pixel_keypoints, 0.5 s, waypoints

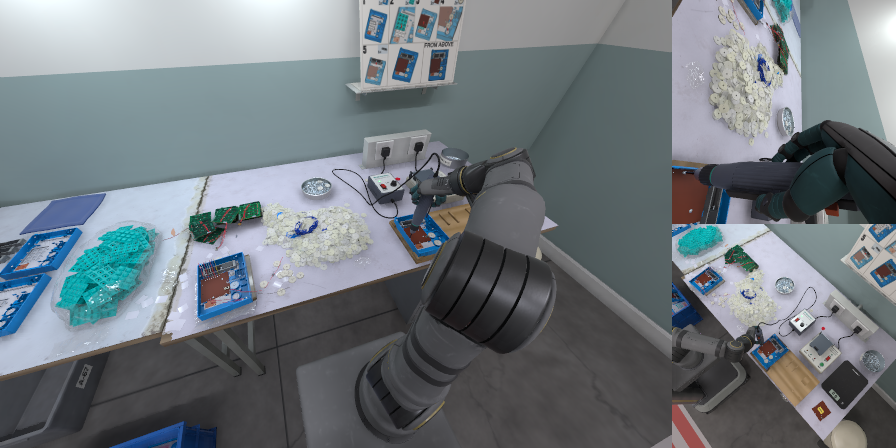R 241 -60 609, 14 32 94, -92 -31 24, 31, tips 13 14 105, 20 58 106, 5 58 106. Base. Head -17 45. Camera 573, 0 -71 -71

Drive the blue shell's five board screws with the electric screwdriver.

R600434505594470507580464501t501516497i499491498m500492497
